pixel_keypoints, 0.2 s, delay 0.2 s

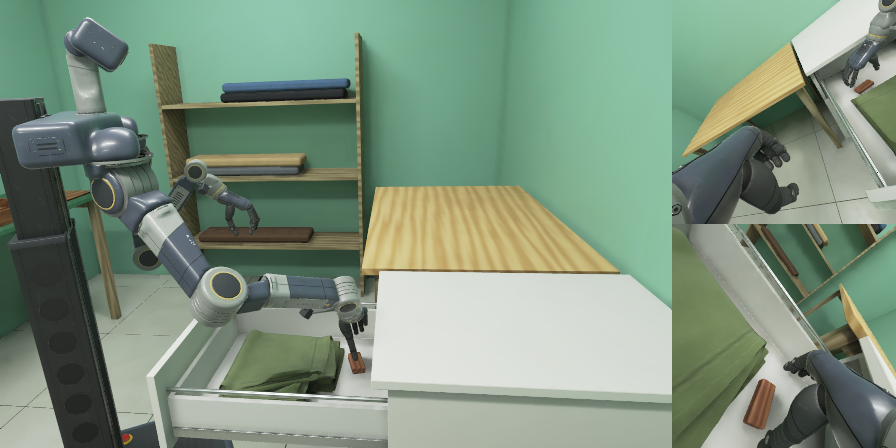R 47 321 1211, 22 92 32, -3 -32 95, 96, tips 15 -12 123, 21 102 126, 4 106 126, -13 107 122, -28 103 103. L -297 22 1441, 9 95 31, -98 13 -12, 31, tips 15 -24 124, 21 -70 125, 4 -70 125, -13 -71 122, -28 -73 109. Base. Camera 747, -4 -95 -30

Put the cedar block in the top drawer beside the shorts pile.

R508631507519707507516670506t500500501i500504498m500500500r500500500l500502500 L401455500401510500414507499t500500500i500500500m501499500r500500500l500500500 B500500500
